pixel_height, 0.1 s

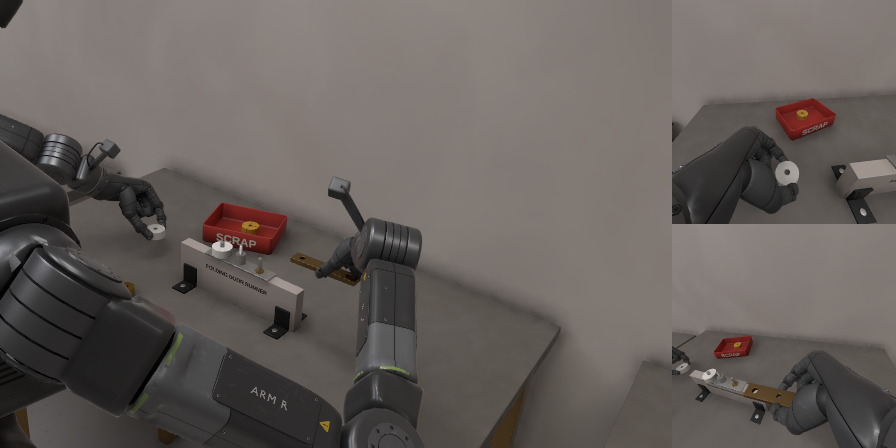R 50 611 997, -57 74 35, 53 0 85, 9, tips 15 29 124, 15 61 126, 6 45 63, -10 43 56, -22 41 51. L -277 725 1271, 54 81 -22, -38 0 -93, 16, tips 15 -25 124, 15 -67 125, 6 -45 63, -10 -43 56, -22 -42 51. Base. Camera 787, 5 47 88, 100 -10 0

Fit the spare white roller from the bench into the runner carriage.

R328266177500500500491t502514496i502487496m500500500r500499500l500500500 L155205113500500500484t502484496i502516495m500500500r500501500l500500500 B500500500
